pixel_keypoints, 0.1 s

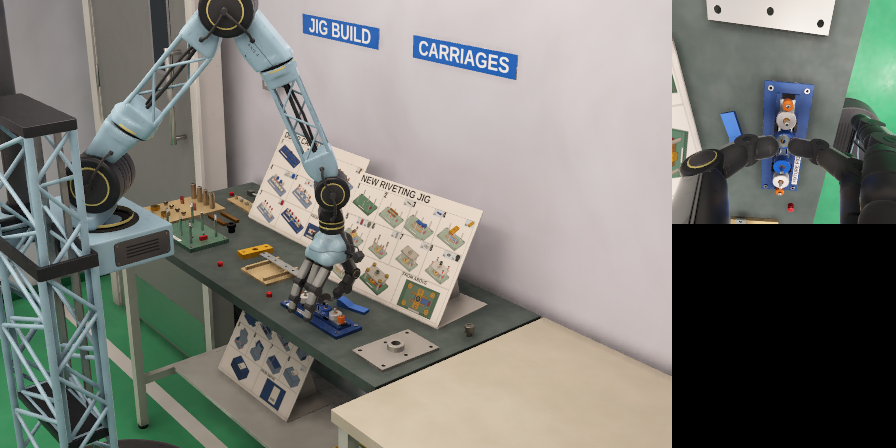R -10 177 2132, 0 93 37, -77 23 -60, 10, tips 0 -19 158, 30 95 176, 0 15 160, -30 94 177. Base. Camera 1011, 0 -93 -36

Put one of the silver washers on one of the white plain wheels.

R498549496502616495495619498t500504497i500500500m500493496r500500500 B500500500
